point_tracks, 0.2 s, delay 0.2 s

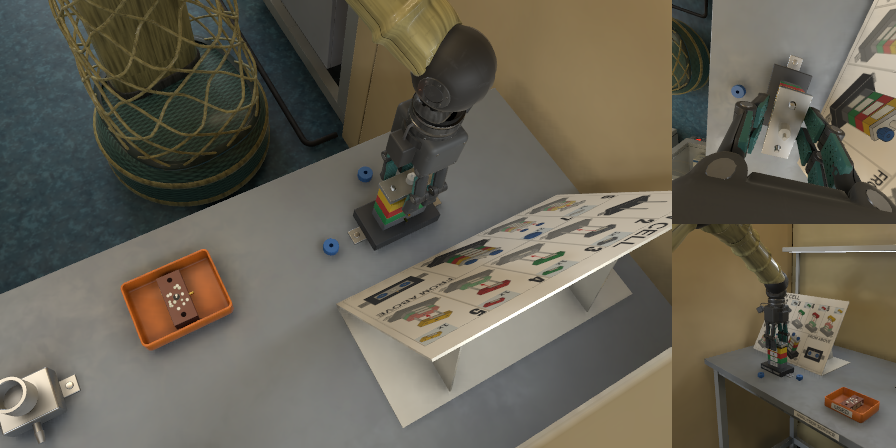R 104 -58 758, -7 44 89, 48 80 -36, 49. Camera 760, 7 -43 -90
0: (427.6, 131.7, 0.651)
1: (395.8, 163.5, 0.771)
2: (421.2, 200.9, 0.746)

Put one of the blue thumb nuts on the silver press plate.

0: (433.3, 106.9, 0.604)
1: (399.3, 145.7, 0.723)
2: (425.3, 183.3, 0.699)
